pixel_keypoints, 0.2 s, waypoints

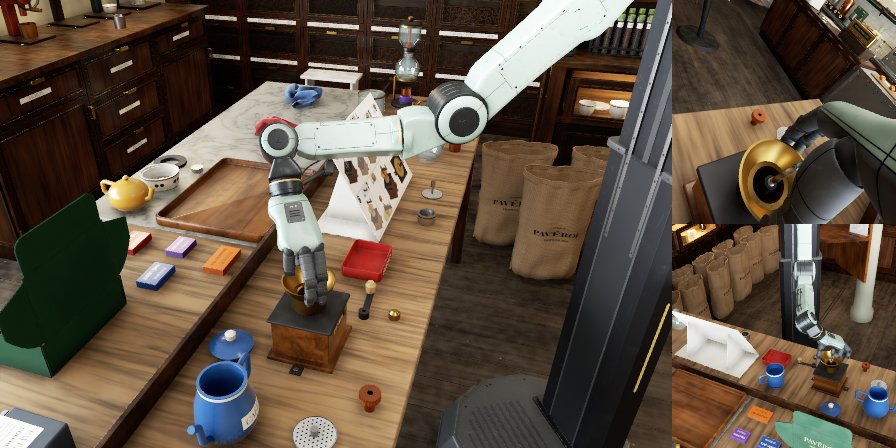R -55 104 1081, 0 86 52, 28 50 -82, 101, tips 20 -4 149, 32 117 150, 9 115 150, -13 52 68. Base. Camera 817, 0 -86 -52

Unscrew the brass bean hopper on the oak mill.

R470501501471551505471611496t500497500i500502500m500503500r500500500 B500500500
